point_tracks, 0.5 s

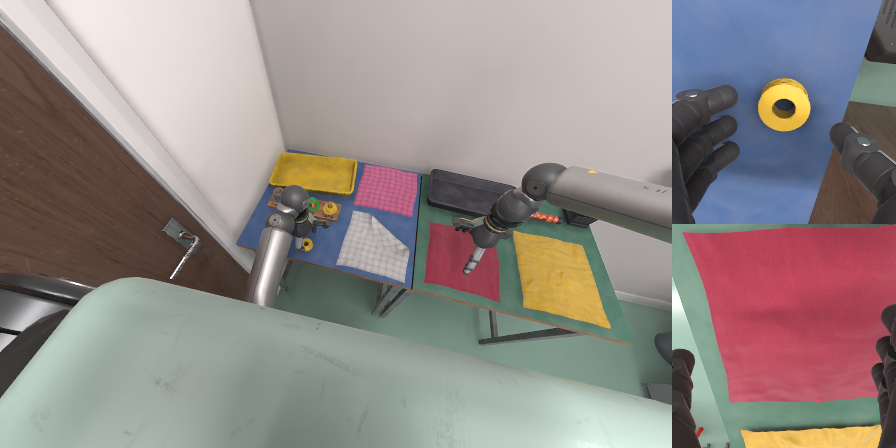R 418 78 717, -1 52 85, 26 -82 50, 126, tips 0 -75 145, 23 74 147, 0 74 147, -23 74 147. L -111 53 808, 0 51 86, -19 84 -50, 66, tips 0 42 145, 23 -40 146, 0 -41 147, -23 -40 147. Base. Camera 777, 0 -52 -85
0: (487.4, 228.8, 0.615)
1: (466.3, 268.6, 0.681)
2: (464.7, 228.4, 0.754)
3: (0.000, -0.075, 0.145)
4: (0.023, 0.074, 0.147)
5: (0.000, 0.074, 0.147)
6: (-0.023, 0.074, 0.147)
10: (299.5, 220.1, 0.705)
11: (300.9, 248.2, 0.787)
12: (307.2, 227.4, 0.830)
13: (0.000, 0.042, 0.145)
14: (0.023, -0.040, 0.146)
15: (0.000, -0.041, 0.147)
16: (-0.023, -0.040, 0.147)
base: (0.000, 0.000, 0.000)

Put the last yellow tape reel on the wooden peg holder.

10: (300.0, 222.0, 0.716)
11: (301.5, 248.6, 0.800)
12: (307.1, 229.9, 0.839)
13: (0.000, 0.037, 0.145)
14: (0.023, -0.035, 0.146)
15: (0.000, -0.036, 0.147)
16: (-0.023, -0.035, 0.147)
